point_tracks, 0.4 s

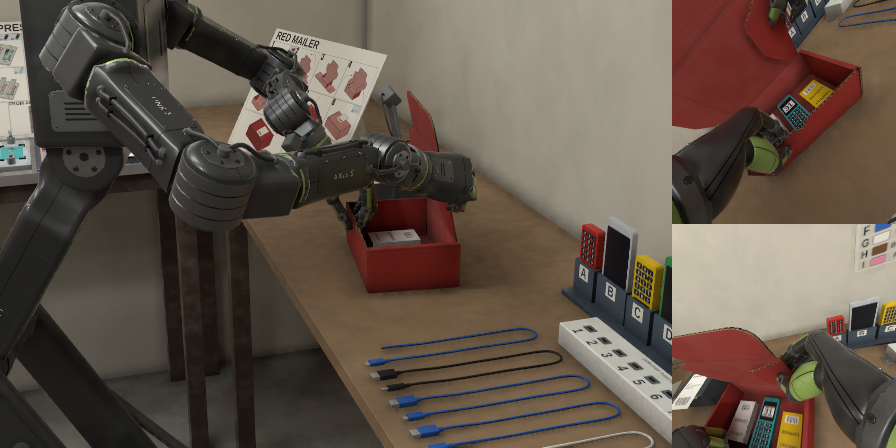R 168 -64 1599, 0 24 97, 100 -5 1, 0, tips 14 41 120, 22 54 124, 4 58 125, -12 63 121, -27 55 109. L 25 1 1749, 2 94 34, -100 -1 8, 0, tips 17 -45 121, 21 -58 125, 4 -55 123, -12 -52 120, -28 -55 109. Base. Camera 1471, -1 -94 -35
0: (449.3, 159.7, 1.483)
1: (435.0, 183.1, 1.599)
2: (447.6, 182.4, 1.599)
3: (0.014, 0.041, 0.120)
4: (0.022, 0.054, 0.124)
5: (0.004, 0.058, 0.125)
6: (-0.012, 0.063, 0.121)
7: (-0.027, 0.055, 0.109)
10: (348.4, 156.8, 1.707)
11: (343.9, 223.5, 1.749)
12: (355.5, 223.6, 1.748)
13: (0.017, -0.045, 0.121)
14: (0.021, -0.058, 0.125)
15: (0.004, -0.055, 0.123)
16: (-0.012, -0.052, 0.120)
17: (-0.028, -0.055, 0.109)
base: (0.000, 0.000, 0.000)

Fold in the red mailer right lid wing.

0: (449.0, 159.7, 1.487)
1: (432.3, 183.0, 1.603)
2: (444.9, 182.2, 1.604)
3: (0.019, 0.068, 0.106)
4: (0.019, 0.033, 0.113)
5: (0.004, 0.043, 0.118)
6: (-0.012, 0.059, 0.120)
7: (-0.028, 0.053, 0.109)
10: (347.3, 162.2, 1.709)
11: (341.7, 228.6, 1.751)
12: (353.2, 228.9, 1.750)
13: (0.020, -0.076, 0.101)
14: (0.019, -0.035, 0.115)
15: (0.005, -0.048, 0.120)
16: (-0.012, -0.049, 0.119)
